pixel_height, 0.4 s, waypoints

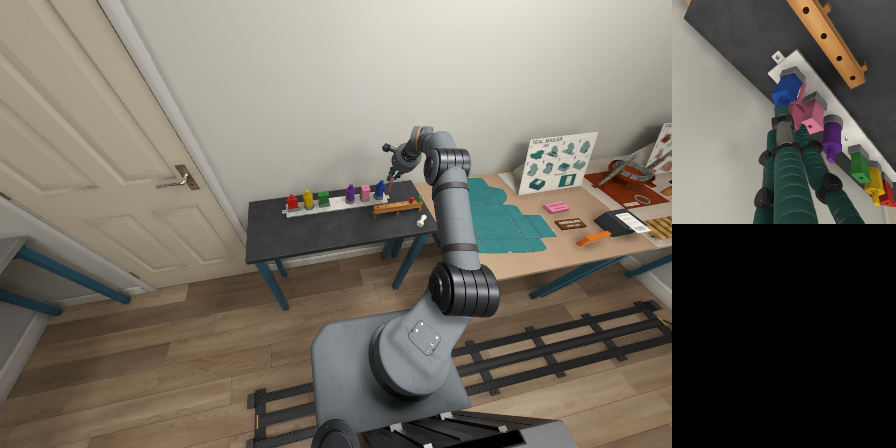R 257 679 808, -9 90 43, 18 44 -88, 21. Base. Head -9 52. Camera 880, 0 79 61, 100 0 0

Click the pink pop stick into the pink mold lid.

R367169201500500500489 B500500500
